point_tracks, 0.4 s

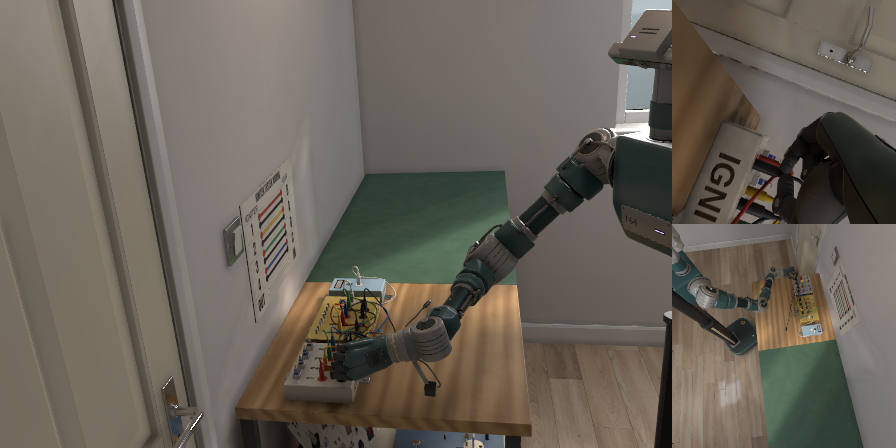R 1 305 1436, -62 15 77, -72 27 -64, 0, tips 15 38 106, 19 53 108, 6 45 63, -10 42 56, -22 42 51. Base. Camera 851, -8 -94 -34
0: (372.7, 365.4, 1.344)
1: (339.0, 362.9, 1.442)
2: (332.3, 366.7, 1.429)
3: (0.015, 0.038, 0.106)
4: (0.019, 0.053, 0.108)
5: (0.006, 0.045, 0.063)
6: (-0.010, 0.042, 0.056)
7: (-0.022, 0.042, 0.051)
base: (0.000, 0.000, 0.000)

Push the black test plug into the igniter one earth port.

0: (373.4, 365.4, 1.344)
1: (341.6, 361.9, 1.446)
2: (331.8, 367.6, 1.427)
3: (0.018, 0.028, 0.108)
4: (0.017, 0.065, 0.108)
5: (0.006, 0.044, 0.071)
6: (-0.010, 0.040, 0.063)
7: (-0.021, 0.039, 0.059)
